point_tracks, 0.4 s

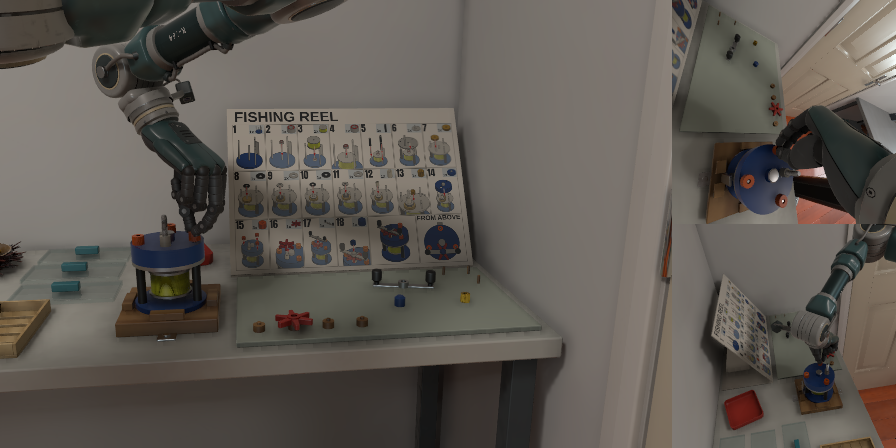R -191 -1 870, -9 97 22, 92 16 -36, 0, tips 13 42 124, 21 56 125, 4 56 126, -10 40 66, -21 39 59. Base. Camera 361, 1 -97 -26
0: (198.4, 133.6, 0.844)
1: (188.5, 221.0, 0.873)
2: (200.9, 223.4, 0.866)
3: (0.013, 0.042, 0.124)
4: (0.021, 0.056, 0.125)
5: (0.004, 0.056, 0.126)
6: (-0.010, 0.040, 0.066)
7: (-0.021, 0.039, 0.059)
base: (0.000, 0.000, 0.000)

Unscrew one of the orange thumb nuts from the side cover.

0: (198.9, 136.0, 0.845)
1: (184.9, 224.9, 0.863)
2: (204.4, 223.9, 0.879)
3: (0.014, 0.033, 0.123)
4: (0.022, 0.058, 0.127)
5: (0.003, 0.055, 0.124)
7: (-0.021, 0.039, 0.060)
